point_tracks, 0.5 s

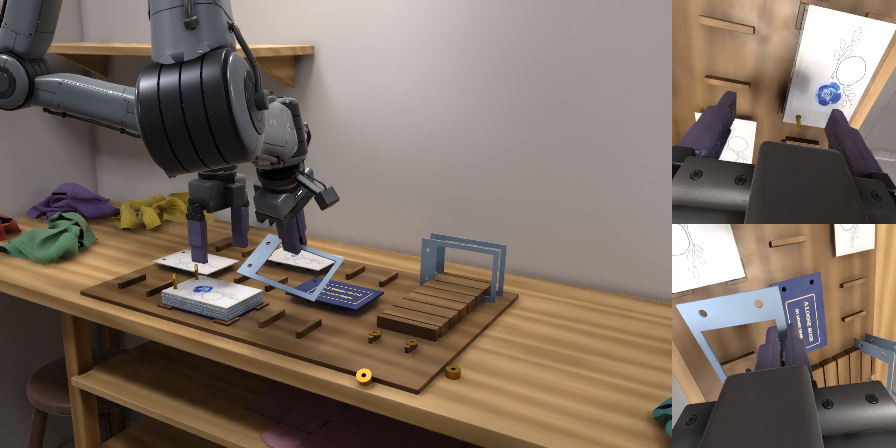R -66 28 1105, 9 74 67, 49 -62 61, 8. L -198 40 1201, 0 97 26, -53 22 -82, 94. Base. Camera 452, 0 -96 -27
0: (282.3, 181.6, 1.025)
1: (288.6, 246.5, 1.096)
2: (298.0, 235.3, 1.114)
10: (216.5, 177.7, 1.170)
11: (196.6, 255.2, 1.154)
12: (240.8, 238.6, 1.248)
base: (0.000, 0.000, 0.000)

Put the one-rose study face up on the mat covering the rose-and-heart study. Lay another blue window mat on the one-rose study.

0: (265.0, 177.8, 1.062)
1: (271.1, 244.9, 1.124)
2: (278.1, 238.2, 1.138)
10: (262.3, 166.9, 1.270)
11: (244.5, 238.1, 1.255)
12: (282.1, 223.8, 1.349)
